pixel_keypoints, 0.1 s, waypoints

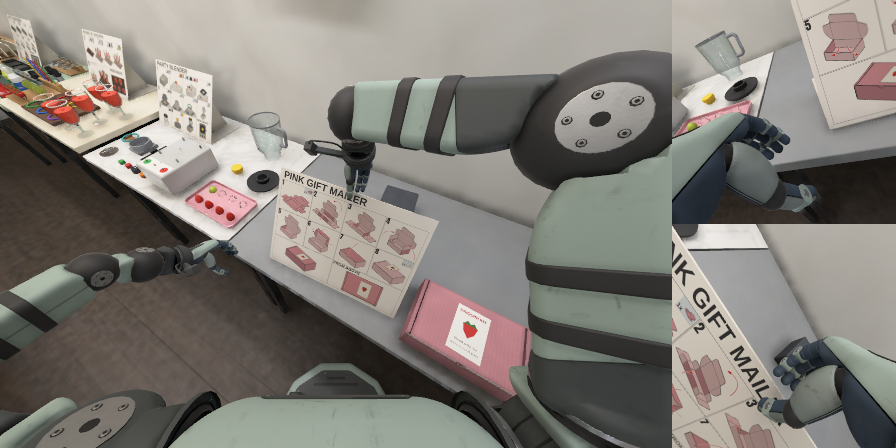R 39 -81 551, -7 79 61, 30 -57 77, 27, tips 12 20 104, 17 59 106, 3 59 105, -10 60 102. L -303 107 637, 42 58 70, -9 79 -61, 52, tips 13 -7 104, 18 -72 105, 3 -72 105, -11 -73 102. Base. Head 0 52. Camera 1451, 0 -61 -79

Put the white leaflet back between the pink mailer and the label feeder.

R528352443518438459524422468t500496500i500504500m500504500r500504500 L357521499387574495398536503t500501500i500500501m500500500r500501500 B500500500 E503500
